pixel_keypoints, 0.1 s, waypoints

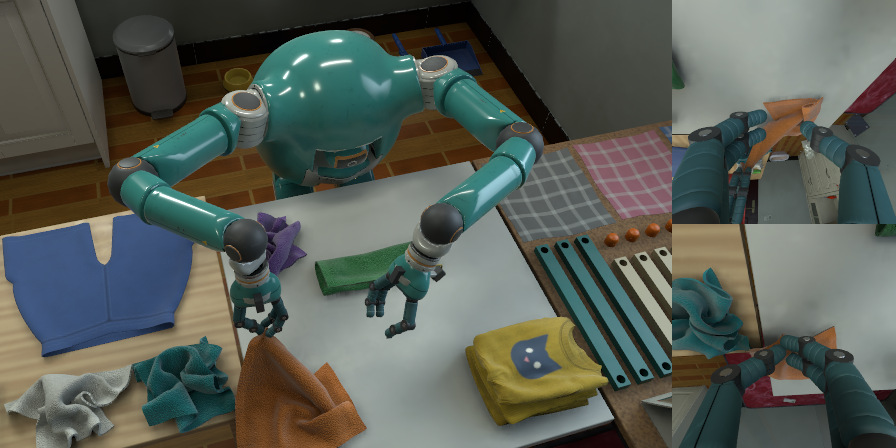R -138 196 1204, 4 72 69, 96 -22 17, 0, tips 0 -6 144, 12 4 144, -12 9 146. L 91 184 1208, -39 79 48, 44 62 -65, 37, tips 0 27 145, 12 -27 146, -12 -28 146. Base. Camera 1993, 2 -61 -79

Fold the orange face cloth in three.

R416584504421649504431645504t500502499i500501500m500496498 L571572500552659500539624506t500502500i500500500m500501500 B500500500
